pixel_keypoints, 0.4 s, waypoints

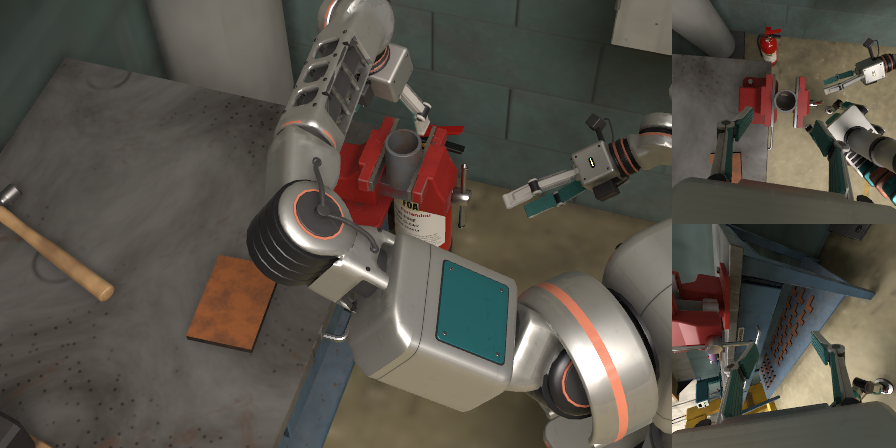R 329 -35 1869, -81 40 43, 52 15 84, 90. L 79 -168 1609, 21 34 92, 88 34 -33, 100. Camera 2347, -7 -59 -81

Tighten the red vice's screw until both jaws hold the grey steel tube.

done
